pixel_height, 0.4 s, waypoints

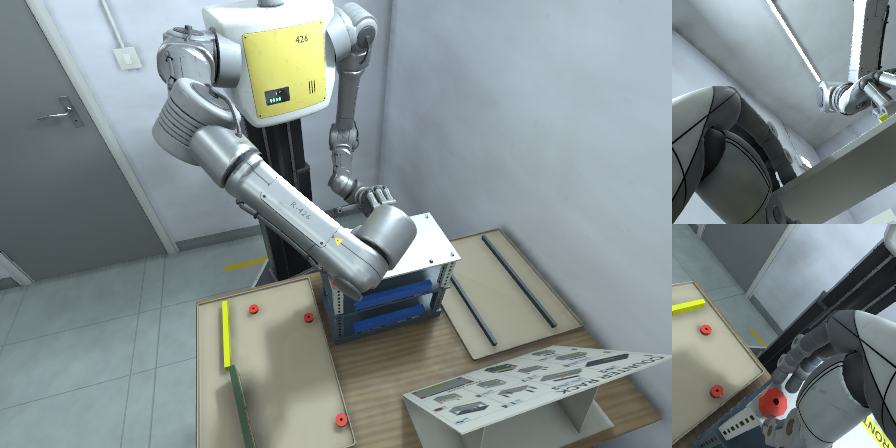R -10 592 438, 1 100 1, -61 0 79, 33, tips 15 26 134, 26 75 135, 7 76 135, -11 43 71. L 102 600 597, 28 9 -96, -3 100 9, 25, tips 11 -2 133, 22 -42 120, 5 -43 116, -11 -41 117. Base. Camera 871, -2 71 71, 100 2 0

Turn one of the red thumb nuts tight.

R337275278499403500499t500499500i501501499m500501500r500500500 L382224269500500500499t500501500i500501500m500500500r500501496 B500500500
